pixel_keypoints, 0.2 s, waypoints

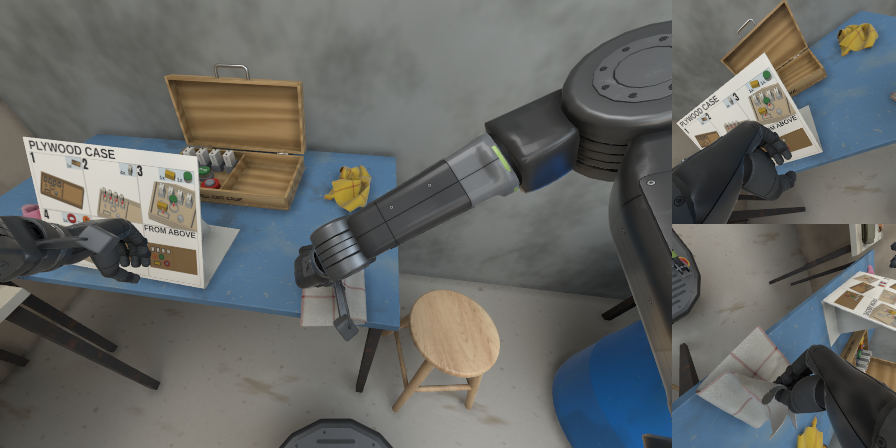R -10 112 559, 38 22 90, -92 21 34, 0, tips 13 40 125, 24 48 125, 3 50 125, -10 43 56, -22 42 51. L -341 76 456, 0 69 73, 9 72 -69, 17, tips 15 -31 124, 21 -63 125, 4 -63 125, -13 -63 122, -28 -65 109. Base. Head 0 42. Camera 560, 0 -69 -72

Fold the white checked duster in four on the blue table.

R455579514494579503484582509t505525489i496488495m502490494r500500500l500500500 L254492499297581495307550503t500501501i500500500m500499501r500500500l500500500 B500500500 E500500
